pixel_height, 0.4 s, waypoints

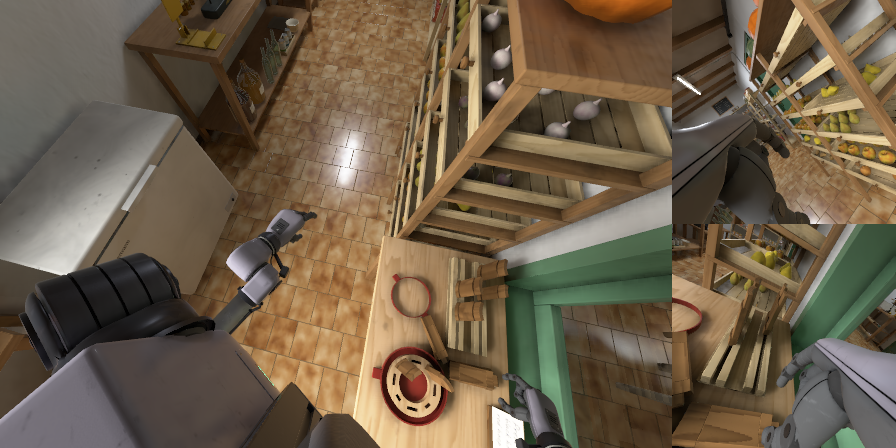R 491 787 -199, -10 99 11, 51 -4 86, 30, tips 15 16 124, 23 77 125, 5 44 75, -11 40 66, -27 38 60. L -95 663 264, 27 88 38, -51 47 -72, 43, tips 15 -6 124, 24 -86 125, 5 -44 74, -11 -40 66, -27 -38 60. Base. Head 43 68. Camera 917, 0 93 38, 100 0 0

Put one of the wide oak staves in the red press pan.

R509385067488484513501t500500500i500500500m500499500r500501500l500500500 L305224254500500500500t500501500i500500500m500500500r500500500l500500499 B500500500
